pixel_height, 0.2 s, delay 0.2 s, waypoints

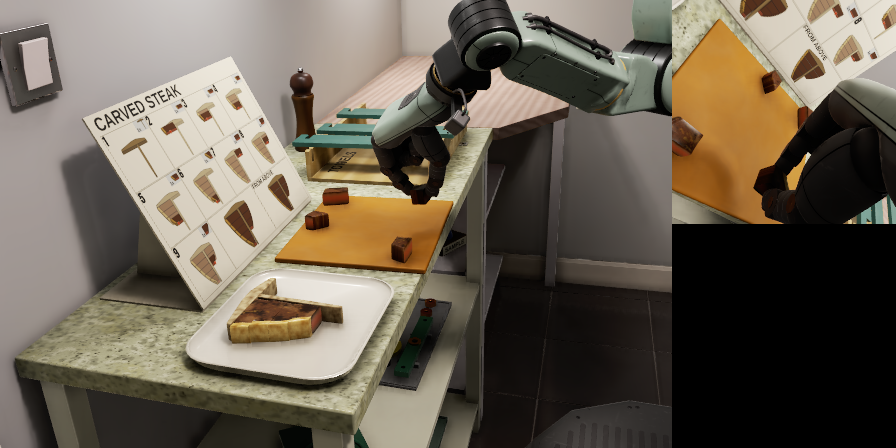R 95 354 949, 21 93 31, -87 4 48, 5, tips 20 38 148, 21 72 150, 8 53 78, -13 49 70. Camera 437, -3 39 92, 100 7 0

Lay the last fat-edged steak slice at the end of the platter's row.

R413185091509467491495t500506499i501495498m500501498r500503497
